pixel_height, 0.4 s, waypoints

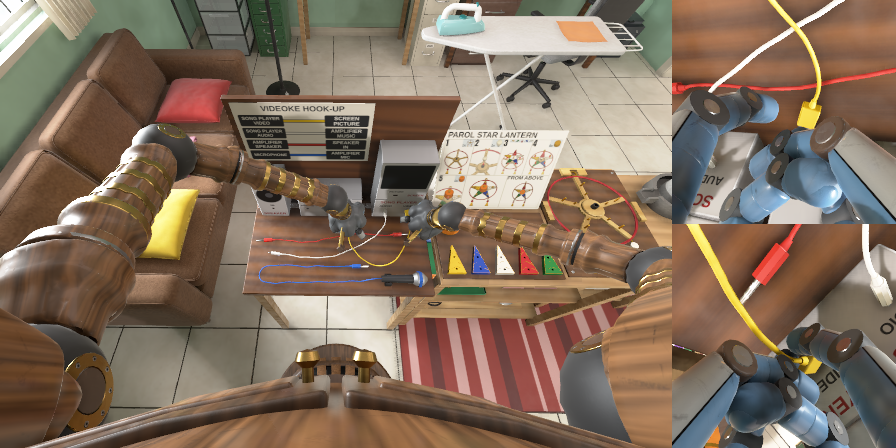R 278 944 546, -17 88 45, 2 -45 89, 0, tips 0 21 145, 13 4 181, 0 -24 105, -5 10 177. L 69 938 516, 27 94 20, -77 34 -54, 0, tips 0 -21 147, 20 0 179, 0 24 106, -19 0 179. Base. Head 0 60. Camera 1009, 0 87 49, 100 0 0

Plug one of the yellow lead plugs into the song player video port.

R410220065500500500500t500507493i499500500m500499507r499503500 L354227070t500493491i500500500m500502506r500500500 B500500500 E501500
